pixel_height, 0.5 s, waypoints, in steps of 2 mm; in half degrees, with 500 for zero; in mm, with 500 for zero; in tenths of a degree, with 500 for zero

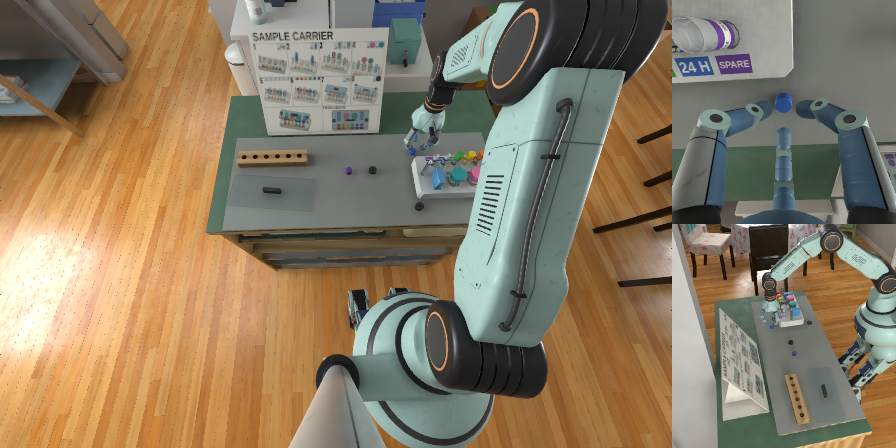R 275 614 533, 1 100 0, -85 1 52, 29, tips 0 -22 147, 20 11 147, -19 11 147. Base. Camera 1493, 0 93 36, 100 0 0

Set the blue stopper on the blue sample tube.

R412149423500500500499t500500500i500500500m500500500 B500500500
